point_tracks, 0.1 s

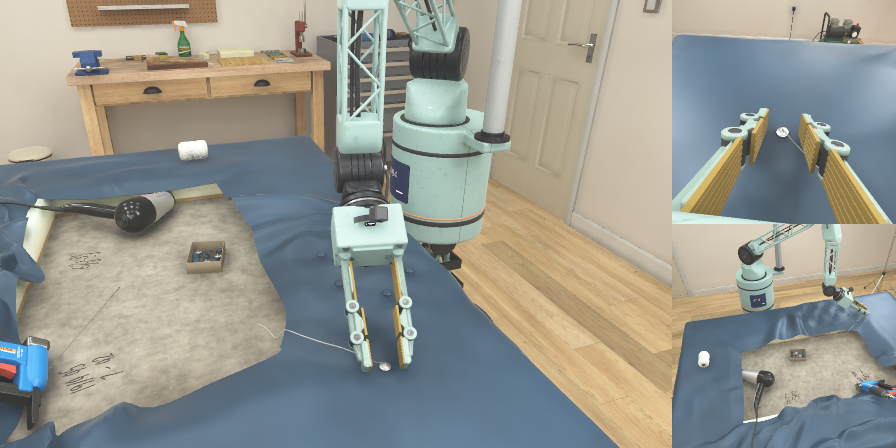R 74 195 787, 10 87 -48, -99 6 -10, 46. Base. Camera 1375, -1 -90 -44
0: (372.8, 278.2, 0.844)
1: (404.5, 348.8, 0.790)
2: (362.0, 352.4, 0.784)
base: (0.000, 0.000, 0.000)

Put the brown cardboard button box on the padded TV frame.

0: (372.6, 275.2, 0.843)
1: (404.3, 345.8, 0.789)
2: (361.7, 349.4, 0.783)
